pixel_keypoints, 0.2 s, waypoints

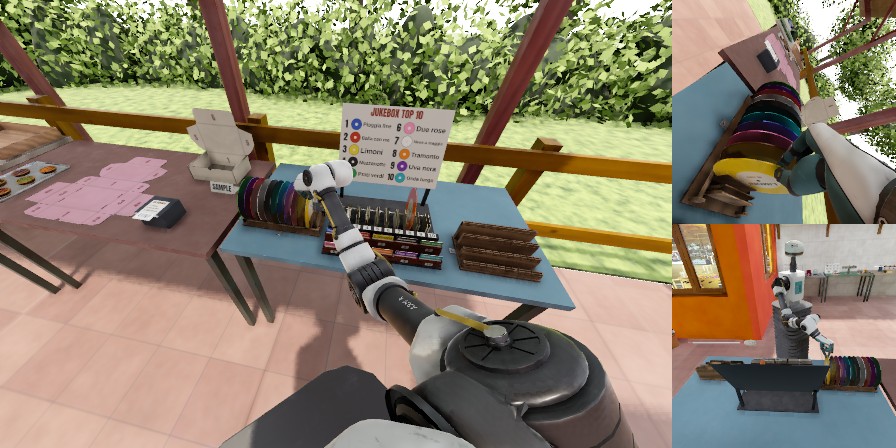R -104 -99 815, -2 32 95, -94 -34 10, 0, tips 15 40 124, 17 51 125, 6 44 66, -10 40 58, -21 40 53. Base. Head -32 43. Camera 680, 2 -71 -70

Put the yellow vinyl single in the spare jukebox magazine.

R466424477t504526488i506474486m500500497r500501498l500501498 B500500500
